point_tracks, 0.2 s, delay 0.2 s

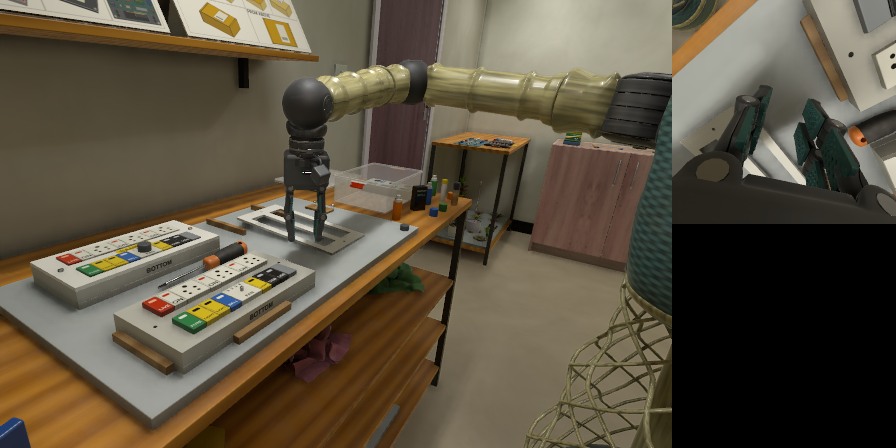R -61 8 775, -5 93 37, -99 0 -14, 38. Base. Camera 1138, 5 -94 -34
0: (305.1, 166.2, 0.731)
1: (318.4, 227.1, 0.779)
2: (288.5, 227.1, 0.771)
base: (0.000, 0.000, 0.000)

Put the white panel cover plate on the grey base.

0: (311.7, 161.6, 0.780)
1: (322.3, 217.3, 0.837)
2: (296.0, 220.1, 0.814)
